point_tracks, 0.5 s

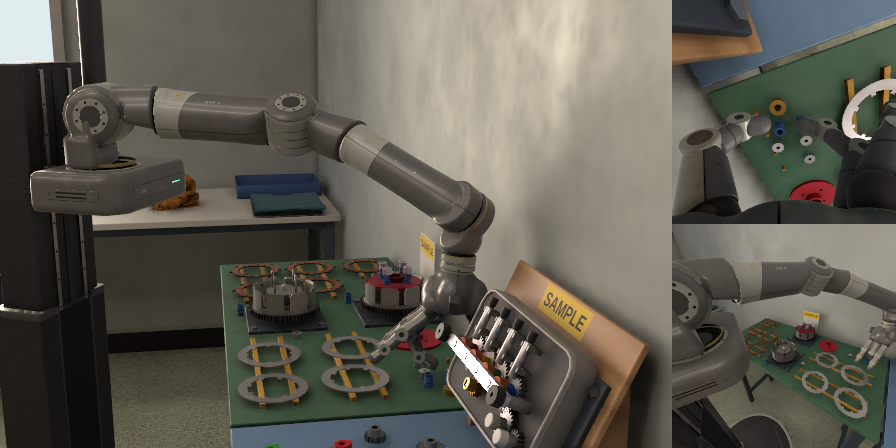R 194 252 1390, -8 99 15, -97 -11 20, 31, tips 0 -28 158, 30 124 157, 0 26 160, -30 124 157. Base. Camera 594, -1 -98 -22
0: (453.2, 300.7, 1.372)
1: (460.8, 369.6, 1.385)
2: (431.7, 365.4, 1.395)
3: (0.000, -0.028, 0.158)
4: (0.030, 0.124, 0.157)
5: (0.000, 0.026, 0.160)
6: (-0.030, 0.124, 0.157)
base: (0.000, 0.000, 0.000)

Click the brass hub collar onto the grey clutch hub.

0: (455.2, 305.9, 1.369)
1: (463.4, 374.8, 1.382)
2: (434.0, 370.7, 1.392)
